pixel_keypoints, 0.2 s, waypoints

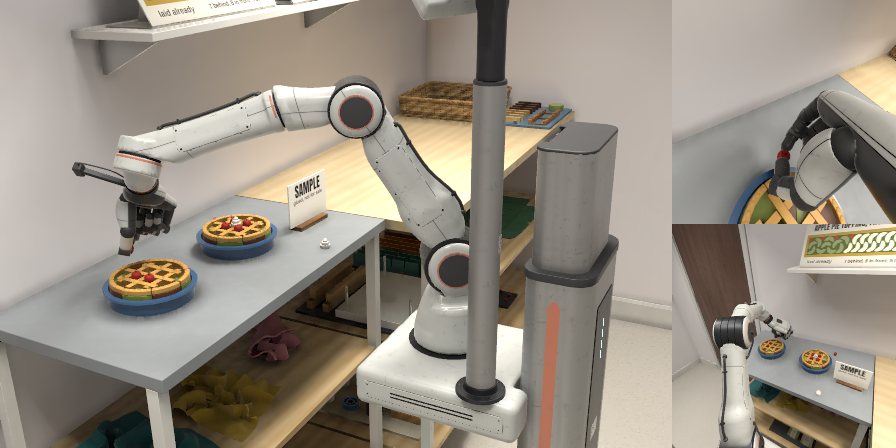R -441 57 1677, -22 91 35, 1 -36 93, 5, tips 24 47 154, 26 83 156, 9 64 89, -14 60 80, -31 59 73. Base. Camera 1564, -4 -93 -35

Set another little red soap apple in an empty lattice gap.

R314462481306545482307540478t501505498i501495498m500500500r500500500l501500500 B500500500
